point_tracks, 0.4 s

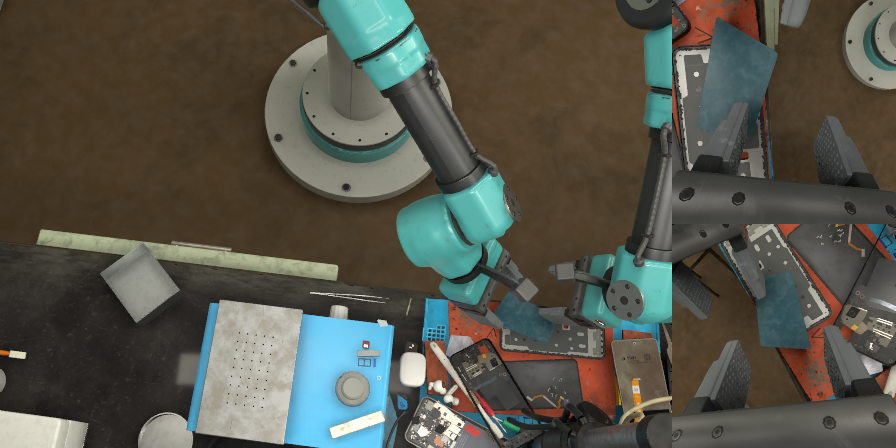R 239 107 1027, 59 53 61, -46 84 -29, 66. L 338 107 1068, -55 14 83, 32 -88 35, 60. Camera 1838, 0 -33 -94
0: (458.3, 255.2, 0.953)
1: (508.8, 270.8, 1.039)
2: (485.8, 321.9, 1.015)
10: (626.7, 288.8, 0.969)
11: (562.0, 269.7, 1.082)
12: (551.2, 317.7, 1.054)

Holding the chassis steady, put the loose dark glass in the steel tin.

0: (461.4, 257.1, 0.958)
1: (511.5, 272.4, 1.044)
2: (488.7, 323.3, 1.020)
10: (628.4, 294.3, 0.962)
11: (564.6, 265.4, 1.078)
12: (549.6, 329.0, 1.043)
